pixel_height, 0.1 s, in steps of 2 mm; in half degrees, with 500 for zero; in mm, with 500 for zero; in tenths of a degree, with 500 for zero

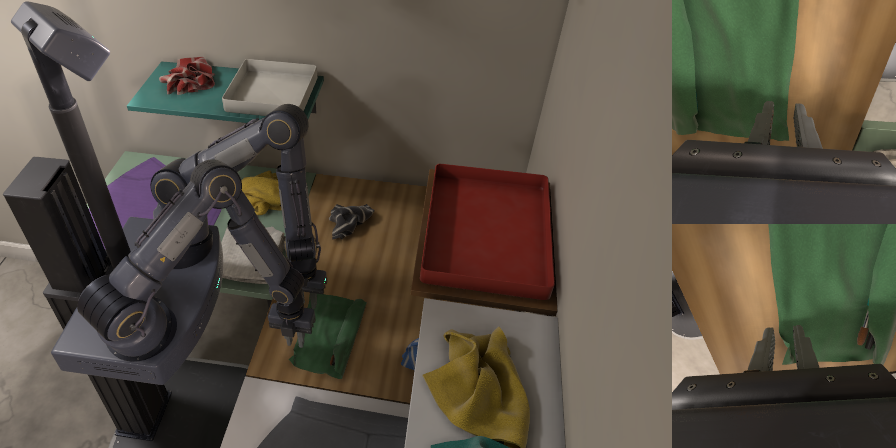R -135 1372 964, 3 100 -2, 97 -3 -22, 21. L -106 1372 1092, 3 100 -1, -97 3 23, 23. Base. Camera 2154, -1 70 72, 100 2 0

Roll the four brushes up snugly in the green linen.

R294342386 L307304386500500500498 B500500500
